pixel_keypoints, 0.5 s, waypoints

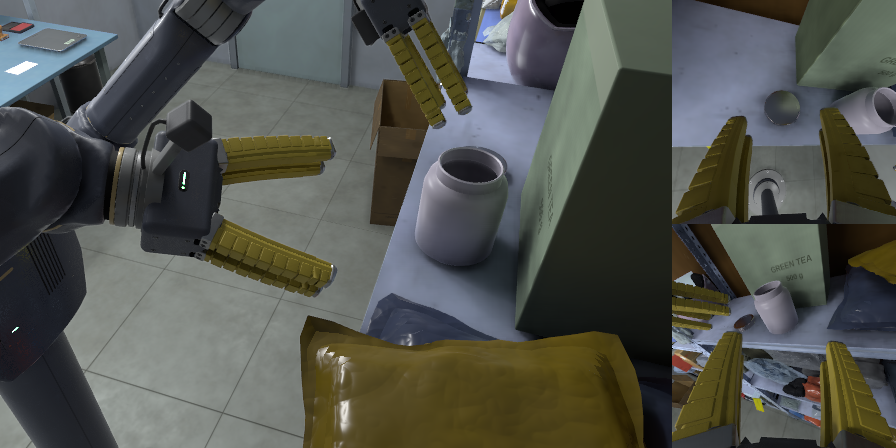R -10 -7 488, 94 13 32, 1 92 -40, 96. L 133 -135 619, 53 81 24, -18 39 -90, 86. Camera 1888, 3 -76 -65

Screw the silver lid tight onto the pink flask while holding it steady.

R424496544536426553574539486 L562199517601359520640307470
